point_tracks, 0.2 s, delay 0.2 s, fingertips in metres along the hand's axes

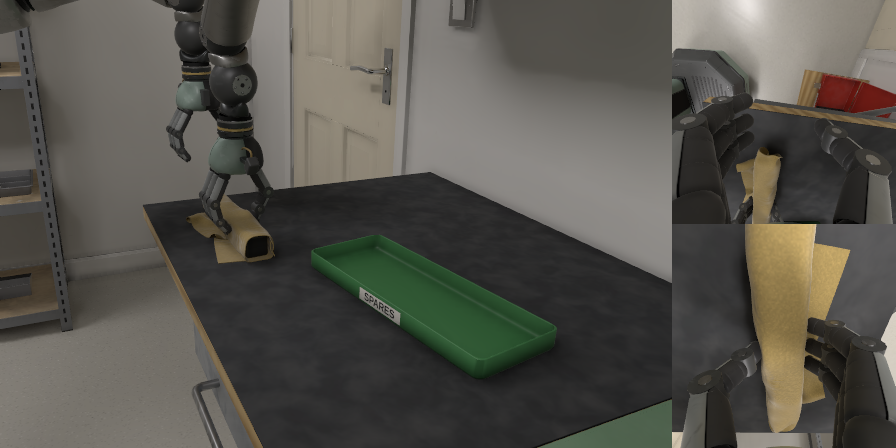R -171 -11 1060, -2 93 36, -87 16 -47, 40, tips 0 -30 145, 23 30 147, 0 28 147, -23 27 147. L -285 -159 1290, -1 94 35, 87 -17 47, 64, tips 0 42 145, 23 -40 147, 0 -40 147, -23 -40 147. Base. Camera 407, 2 -94 -35
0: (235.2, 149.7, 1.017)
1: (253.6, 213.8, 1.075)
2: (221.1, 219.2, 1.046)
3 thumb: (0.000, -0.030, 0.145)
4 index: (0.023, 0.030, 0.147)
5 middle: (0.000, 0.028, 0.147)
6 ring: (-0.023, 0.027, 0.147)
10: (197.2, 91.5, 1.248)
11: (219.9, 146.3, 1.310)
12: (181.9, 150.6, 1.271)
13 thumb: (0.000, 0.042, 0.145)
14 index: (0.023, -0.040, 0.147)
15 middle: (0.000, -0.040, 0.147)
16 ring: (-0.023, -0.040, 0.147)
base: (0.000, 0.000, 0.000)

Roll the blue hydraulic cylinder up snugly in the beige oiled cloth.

0: (217.2, 150.9, 1.001)
1: (248.7, 208.6, 1.066)
2: (225.2, 218.7, 1.050)
3 thumb: (0.000, 0.000, 0.133)
4 index: (0.023, 0.012, 0.142)
5 middle: (0.000, 0.011, 0.142)
6 ring: (-0.023, 0.011, 0.142)
10: (197.1, 91.4, 1.248)
11: (220.0, 146.2, 1.310)
12: (181.5, 150.6, 1.270)
